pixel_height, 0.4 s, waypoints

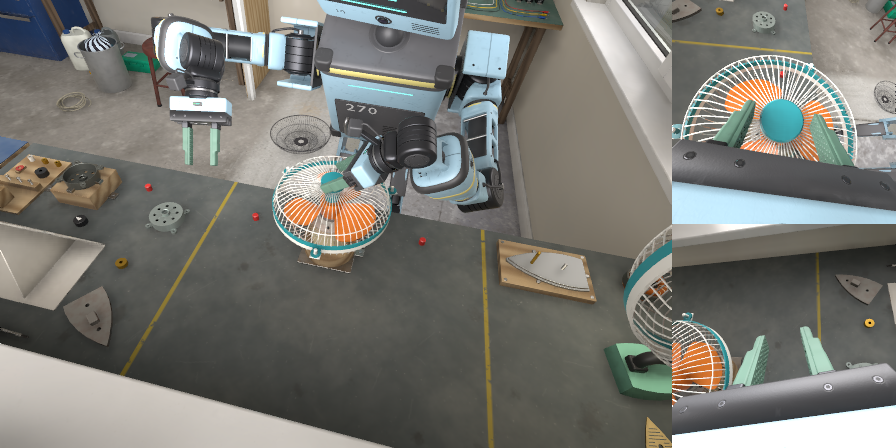R -256 509 600, -1 72 -70, -100 0 1, 40. L 20 543 598, -67 68 30, 41 0 91, 68. Base. Camera 797, 3 76 65, 100 -4 0

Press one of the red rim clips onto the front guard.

R214184210516497500500 L357173282500473499500 B500500500
